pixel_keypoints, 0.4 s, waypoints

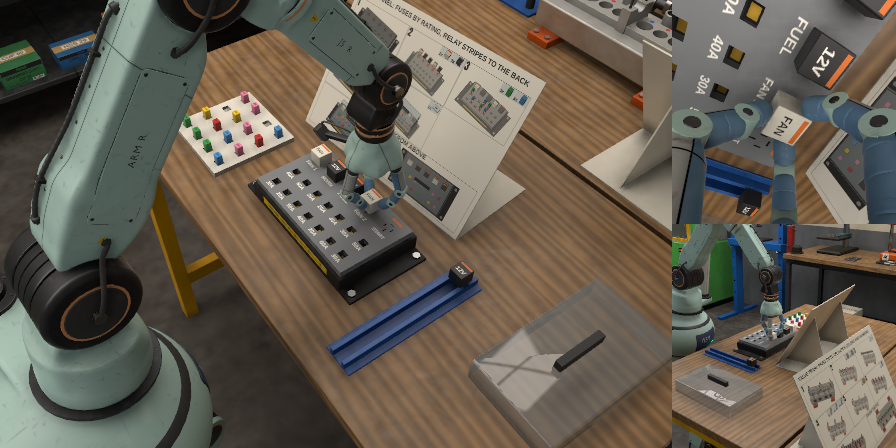R 60 -44 1074, 1 64 77, 82 -44 36, 25, tips 0 -18 145, 20 11 146, -18 11 146. Base. Camera 861, 0 -66 -76

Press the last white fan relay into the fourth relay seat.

R536388506526470508541459503t500512495i481492490m519492490
